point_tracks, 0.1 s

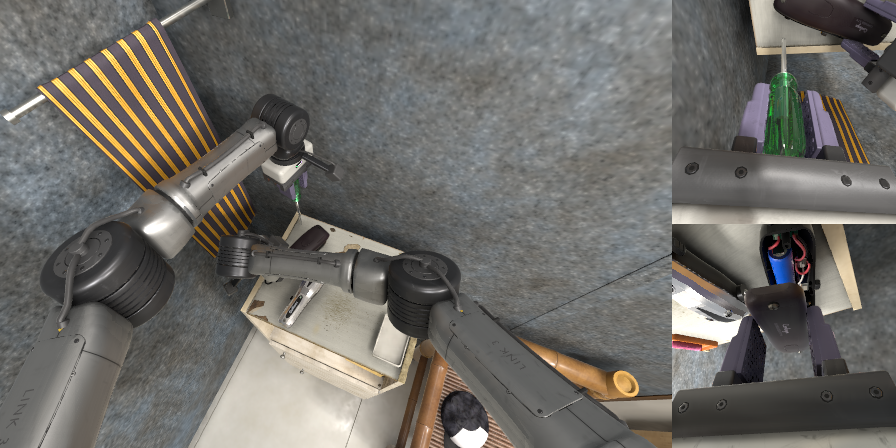R -117 80 754, 35 12 93, -72 -60 35, 39. L -91 -81 691, 0 51 86, -58 70 -41, 28. Base. Head -10 60. Camera 767, 0 -50 -87
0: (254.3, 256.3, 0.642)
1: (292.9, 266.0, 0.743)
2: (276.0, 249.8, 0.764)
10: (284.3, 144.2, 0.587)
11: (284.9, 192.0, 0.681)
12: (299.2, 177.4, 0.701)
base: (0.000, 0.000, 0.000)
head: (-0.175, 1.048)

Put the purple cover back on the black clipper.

0: (250.7, 255.9, 0.657)
1: (288.0, 265.0, 0.759)
2: (274.5, 251.0, 0.777)
10: (284.3, 144.1, 0.587)
11: (289.1, 187.6, 0.686)
12: (295.1, 181.5, 0.695)
